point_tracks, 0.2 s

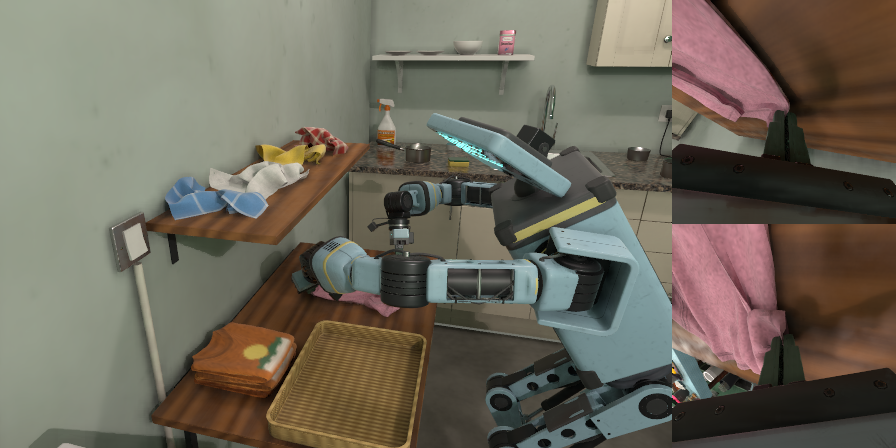R 199 139 1455, 1 100 -6, 1 6 100, 2. L -73 185 1333, -14 47 87, -87 37 -33, 2. Base. Camera 1491, -1 -93 -37
0: (397.8, 229.0, 1.462)
1: (398.8, 267.3, 1.444)
2: (397.9, 267.1, 1.466)
10: (313.5, 271.6, 1.229)
11: (306.1, 288.9, 1.330)
12: (312.9, 285.8, 1.337)
base: (0.000, 0.000, 0.000)

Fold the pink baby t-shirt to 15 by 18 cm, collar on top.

0: (398.4, 222.3, 1.459)
1: (398.9, 260.7, 1.442)
2: (398.2, 260.5, 1.462)
10: (313.4, 271.6, 1.228)
11: (306.4, 288.8, 1.330)
12: (312.6, 285.9, 1.337)
